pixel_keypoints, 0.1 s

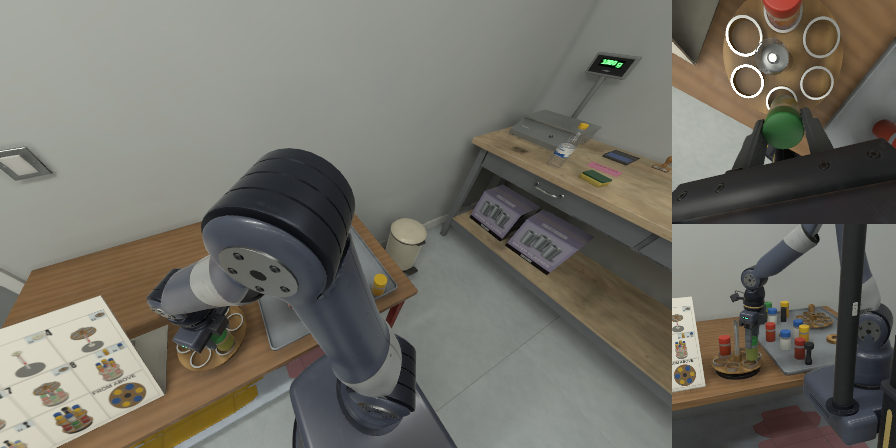R -292 273 554, -8 68 73, 26 -69 68, 41. Base. Camera 708, 0 -70 -71

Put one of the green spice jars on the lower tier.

R363639507373682511385650501 B500500500
